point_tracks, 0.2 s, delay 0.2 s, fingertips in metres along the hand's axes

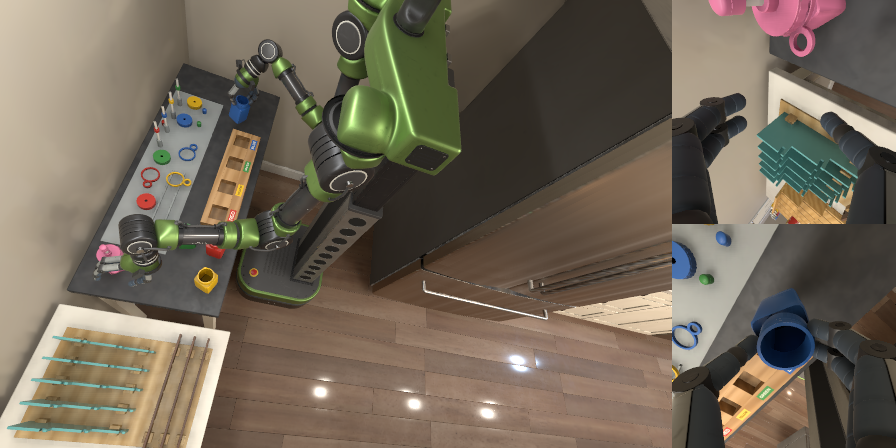R -373 -488 1264, -41 39 83, 75 -37 55, 43, tips 0 -30 145, 12 29 147, -12 30 147. L -605 149 882, -82 42 39, 56 43 71, 70, tips 0 44 146, 12 -43 147, -12 -43 147. Base. Camera 2012, 33 -40 -85
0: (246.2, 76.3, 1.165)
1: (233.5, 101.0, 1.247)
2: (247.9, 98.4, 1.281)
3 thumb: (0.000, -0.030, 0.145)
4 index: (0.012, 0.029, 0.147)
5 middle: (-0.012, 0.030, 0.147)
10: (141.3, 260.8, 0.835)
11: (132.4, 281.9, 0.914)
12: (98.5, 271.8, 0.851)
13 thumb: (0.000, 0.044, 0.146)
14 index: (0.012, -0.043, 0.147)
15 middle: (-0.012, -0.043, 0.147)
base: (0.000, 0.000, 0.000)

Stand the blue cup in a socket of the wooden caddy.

0: (254.7, 93.9, 1.156)
1: (242.7, 120.5, 1.230)
2: (249.2, 114.8, 1.261)
3 thumb: (0.000, -0.021, 0.144)
4 index: (0.012, 0.022, 0.146)
5 middle: (-0.012, 0.022, 0.145)
10: (141.2, 260.8, 0.835)
11: (132.4, 281.8, 0.914)
12: (98.3, 271.7, 0.851)
